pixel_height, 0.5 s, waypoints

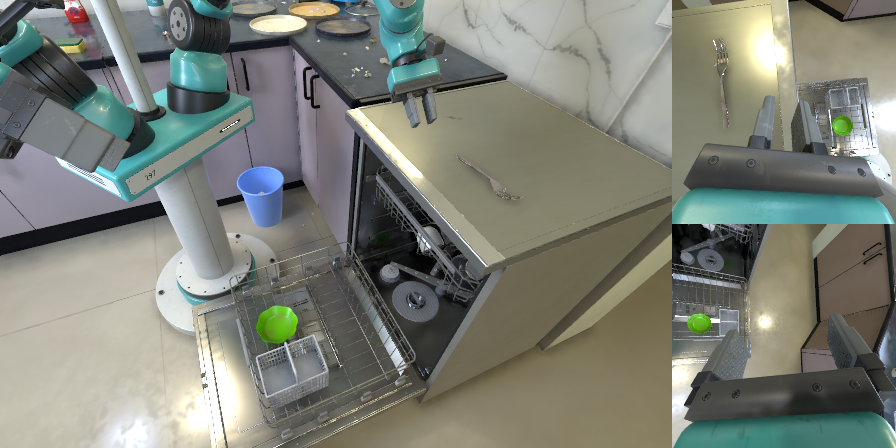R -230 193 286, 79 62 -2, 41 -55 -73, 94. L 183 333 627, 26 68 -69, -97 18 -18, 23. Camera 1128, 1 72 70, 100 -2 0

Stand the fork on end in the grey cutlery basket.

R101149935 L484110798478476515500
